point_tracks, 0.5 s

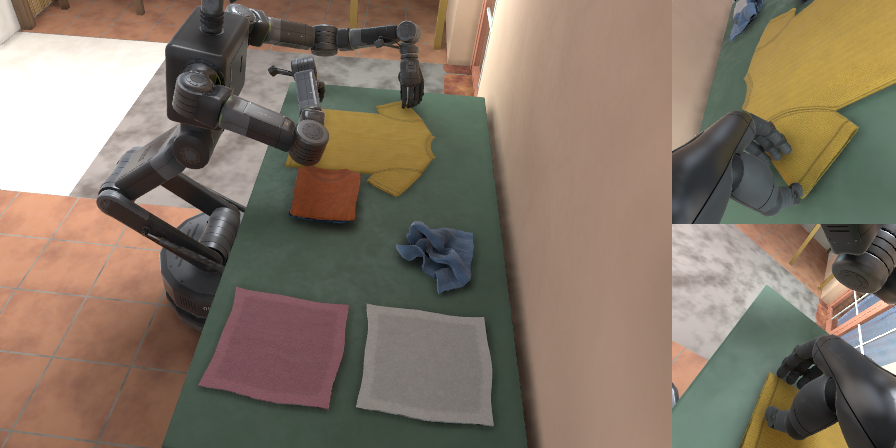R -98 -394 1965, -2 73 69, 16 -67 72, 36, tips 15 21 124, 21 73 125, 4 73 125, -12 73 122, -28 75 109. L 233 -422 2003, -2 73 68, -9 -68 73, 36, tips 15 -21 124, 21 -72 126, 4 -72 125, -12 -73 122, -27 -75 109. Base. Camera 1878, 2 -73 -68
0: (305.3, 73.2, 1.883)
1: (304.1, 110.0, 1.945)
2: (307.4, 101.1, 1.985)
3: (0.015, 0.021, 0.124)
4: (0.021, 0.073, 0.125)
5: (0.004, 0.073, 0.125)
6: (-0.012, 0.073, 0.122)
7: (-0.028, 0.075, 0.109)
10: (406.7, 67.8, 1.921)
11: (401.7, 95.4, 2.023)
12: (404.5, 104.1, 1.982)
13: (0.015, -0.021, 0.124)
14: (0.021, -0.072, 0.126)
15: (0.004, -0.072, 0.125)
16: (-0.012, -0.073, 0.122)
17: (-0.027, -0.075, 0.109)
base: (0.000, 0.000, 0.000)

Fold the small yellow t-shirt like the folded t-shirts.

0: (305.2, 75.3, 1.888)
1: (304.0, 112.0, 1.950)
2: (307.3, 103.0, 1.990)
3: (0.015, 0.021, 0.125)
10: (406.4, 69.8, 1.926)
11: (401.4, 97.2, 2.028)
12: (404.2, 106.0, 1.987)
15: (0.004, -0.073, 0.125)
